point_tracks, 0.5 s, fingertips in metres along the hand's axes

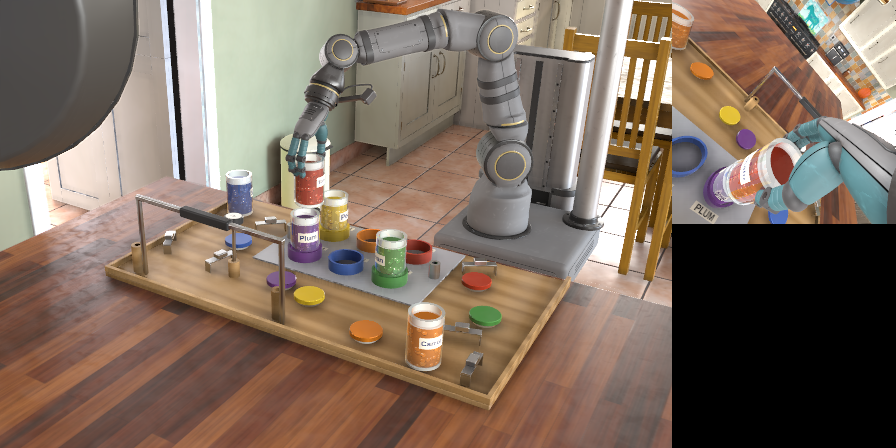R -50 -106 1438, -2 91 42, -57 34 -75, 49, tips 12 8 104, 20 69 105, 6 69 105. Base. Camera 705, 2 -91 -42
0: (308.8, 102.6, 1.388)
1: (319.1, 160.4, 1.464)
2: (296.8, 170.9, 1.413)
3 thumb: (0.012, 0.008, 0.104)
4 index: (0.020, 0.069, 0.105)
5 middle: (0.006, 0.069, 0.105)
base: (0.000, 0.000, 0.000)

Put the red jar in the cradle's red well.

0: (386.8, 112.1, 1.390)
1: (386.6, 169.8, 1.465)
2: (380.9, 180.0, 1.417)
3 thumb: (0.014, 0.034, 0.100)
4 index: (0.019, 0.056, 0.103)
5 middle: (0.005, 0.057, 0.102)
